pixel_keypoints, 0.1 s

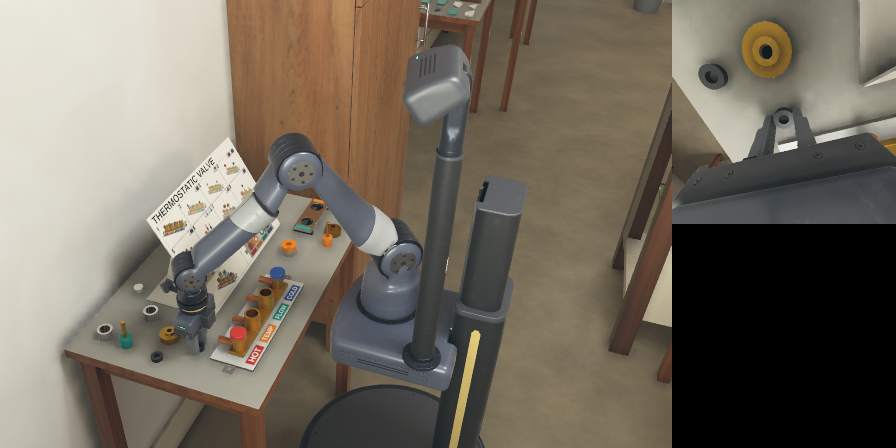R -323 282 1635, -2 81 59, 33 -55 77, 27. Base. Camera 1218, 3 -81 -59

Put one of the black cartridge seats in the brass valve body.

R358617497359681499366665495 B500500500
